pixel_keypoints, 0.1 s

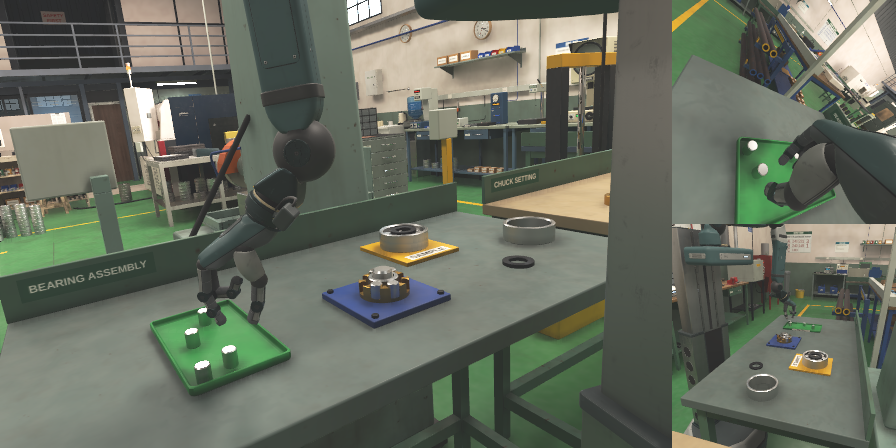R -133 121 609, 10 97 23, -98 6 17, 17, tips 15 24 124, 15 69 125, 6 43 74. Base. Camera 318, -9 -97 -23

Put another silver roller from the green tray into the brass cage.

R381521493409650493379651494t500500500i500500500m500500501 B500500500
